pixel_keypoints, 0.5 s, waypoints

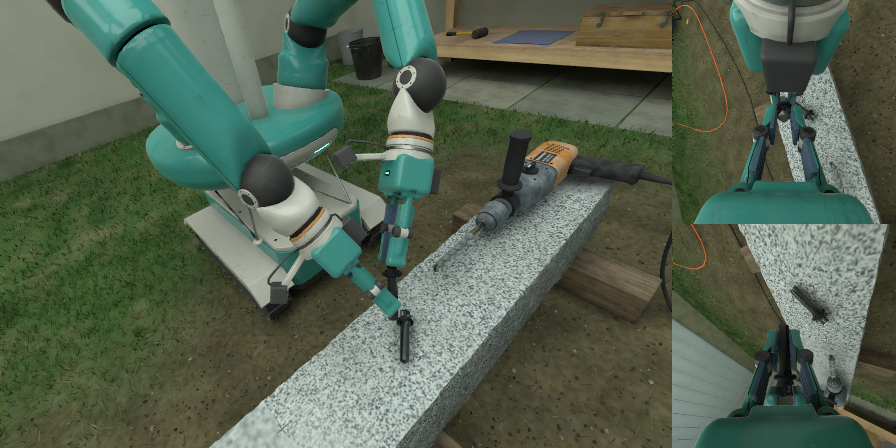R 70 109 470, 69 69 22, -22 -9 97, 13. L 80 42 466, -15 99 6, -22 -9 97, 17. Camera 762, -15 -78 -61

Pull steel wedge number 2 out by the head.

R490528500550617513545609486 L568403495550528488558533506
